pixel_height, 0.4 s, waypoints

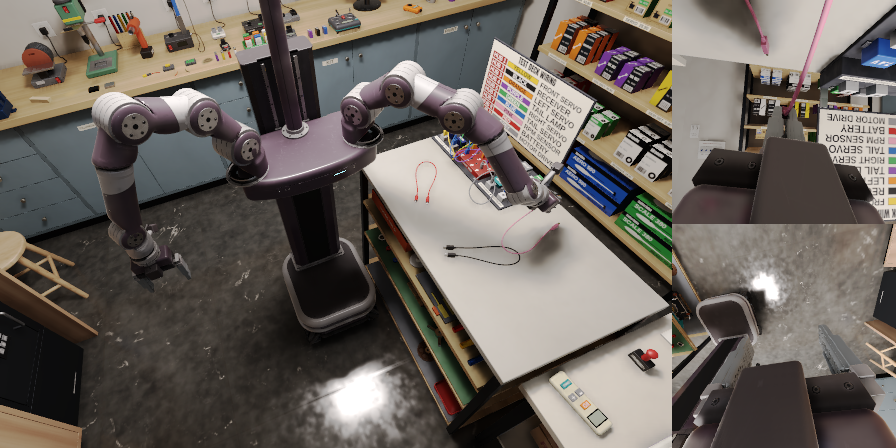R -546 857 516, 0 100 0, -93 0 -36, 94. L 601 850 746, 73 57 37, -40 -9 91, 8. Base. Camera 978, -6 78 63, 100 8 0

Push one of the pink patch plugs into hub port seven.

R168279121500500500500 L564165283534537511492 B500500500
